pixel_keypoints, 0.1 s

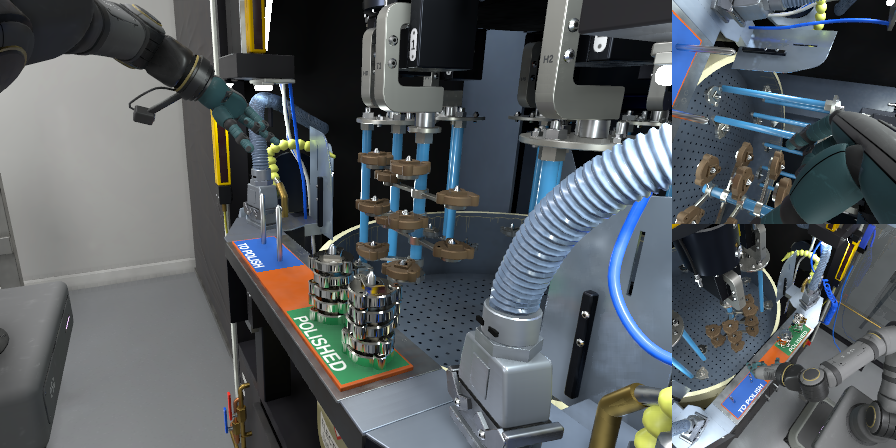R -113 -125 666, 68 73 2, 28 -28 92, 58, tips 12 -9 104, 13 87 105, 5 37 62. Base. Camera 1163, 1 -96 -29

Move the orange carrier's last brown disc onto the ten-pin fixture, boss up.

R365292492405383491429375492t500500500i500500500m500500500
